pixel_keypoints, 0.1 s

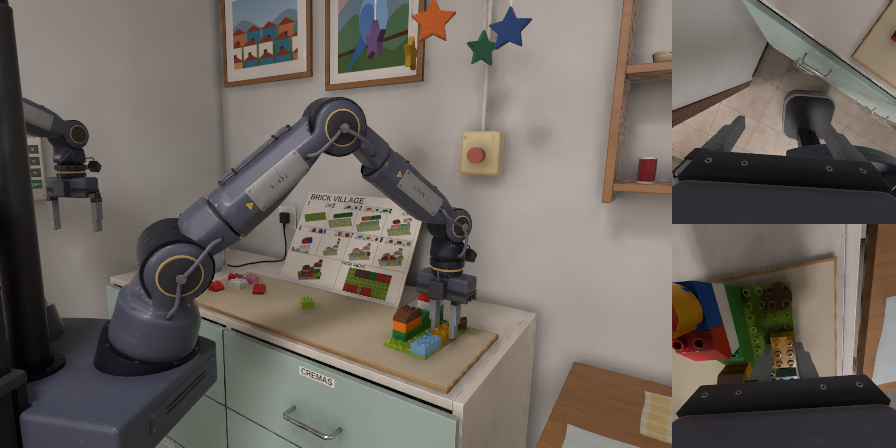R 225 219 899, 0 99 17, 75 11 -66, 30. L -647 5 1077, -1 99 17, 98 4 -21, 110. Base. Camera 400, 0 -99 -17

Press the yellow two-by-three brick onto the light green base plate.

R609573500592649506620662495 L237429500264503500220500500 B500500500
